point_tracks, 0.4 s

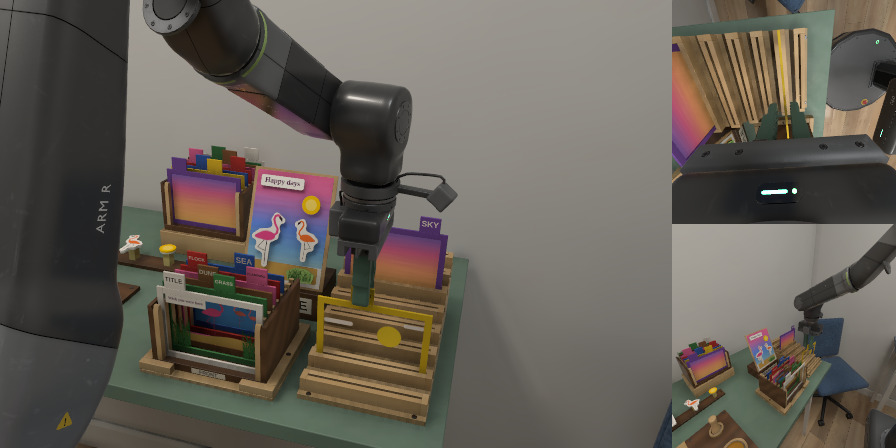R 35 86 733, -4 92 40, -26 38 -89, 16. Camera 518, 4 -91 -40
0: (368.1, 202.6, 0.685)
1: (365.4, 283.5, 0.749)
2: (359.0, 297.2, 0.717)

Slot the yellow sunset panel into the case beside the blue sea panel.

0: (368.2, 198.4, 0.683)
1: (364.3, 282.8, 0.740)
2: (360.8, 290.3, 0.722)
